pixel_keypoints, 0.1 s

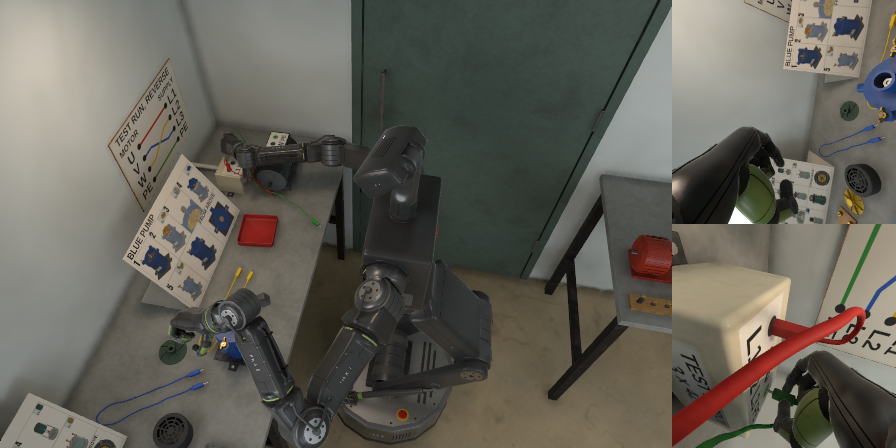R -365 -304 1885, 19 -41 89, -98 -13 15, 1, tips 16 36 106, 18 59 108, 7 45 63, -10 43 55, -22 42 50. L -329 276 1121, -36 85 40, 75 51 -41, 8, tips 17 -30 106, 18 -64 108, 6 -43 75, -10 -40 66, -21 -39 60. Base. Camera 2220, -3 -61 -80

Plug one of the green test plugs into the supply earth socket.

R392393502405380503402379502t504519488i504481486m500500500r500500501l501499501 L366620500356687501350678499t500500500i500500500m500500500r500499500l499500499
